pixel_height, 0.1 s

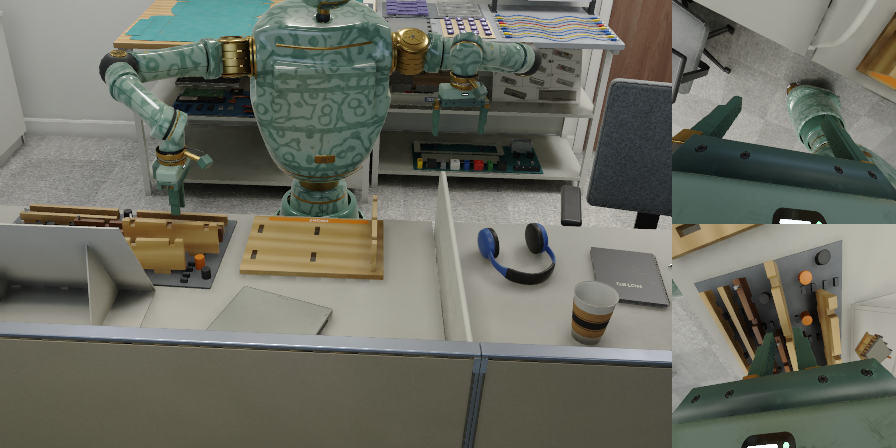R -364 865 1485, -1 100 1, -10 1 -100, 26. L 324 773 1733, 0 100 0, -99 0 -13, 110. Base. Camera 1007, 1 52 85, 100 -1 0

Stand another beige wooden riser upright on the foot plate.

R178214119500500500500 L457129234 B500500500
